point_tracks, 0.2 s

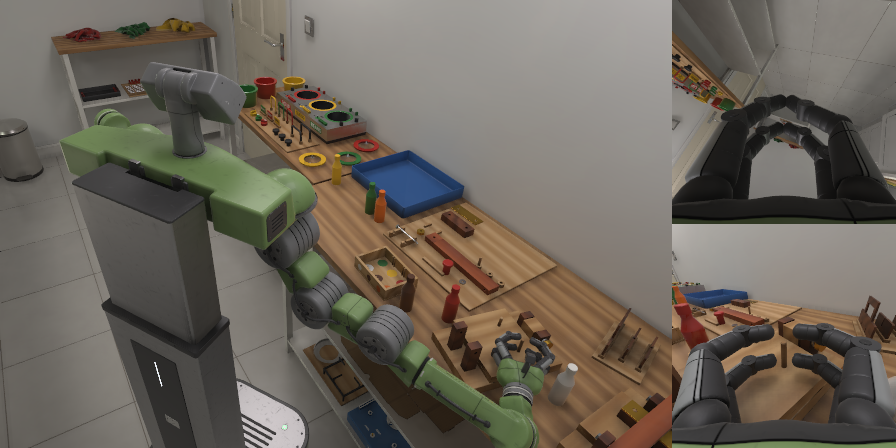R 440 275 1115, 38 -52 77, 92 25 -29, 17, tips 18 -17 131, 18 17 131, -18 16 131, -18 -16 130. L -642 -240 1589, -5 15 99, -87 48 -12, 0, tips 18 8 146, 18 -5 146, -18 -7 146, -18 6 146. Base. Camera 961, 4 -80 -59
0: (518.3, 379.9, 1.024)
1: (514.4, 337.8, 1.121)
2: (531.0, 342.9, 1.110)
3: (0.018, -0.017, 0.131)
4: (0.018, 0.017, 0.131)
5: (-0.018, 0.016, 0.131)
6: (-0.018, -0.016, 0.130)
10: (129.3, 139.5, 1.470)
11: (140.0, 152.5, 1.588)
12: (145.5, 149.8, 1.590)
13: (0.018, 0.008, 0.146)
14: (0.018, -0.005, 0.146)
15: (-0.018, -0.007, 0.146)
16: (-0.018, 0.006, 0.146)
base: (0.000, 0.000, 0.000)

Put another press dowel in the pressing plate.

0: (521.6, 375.3, 1.007)
1: (514.9, 339.6, 1.115)
2: (531.9, 343.8, 1.103)
4: (0.018, 0.016, 0.131)
5: (-0.018, 0.017, 0.131)
6: (-0.018, -0.016, 0.131)
10: (129.1, 139.5, 1.470)
11: (139.8, 152.6, 1.587)
12: (145.3, 149.8, 1.589)
13: (0.018, 0.006, 0.144)
14: (0.018, -0.002, 0.144)
15: (-0.018, -0.003, 0.144)
16: (-0.018, 0.003, 0.144)
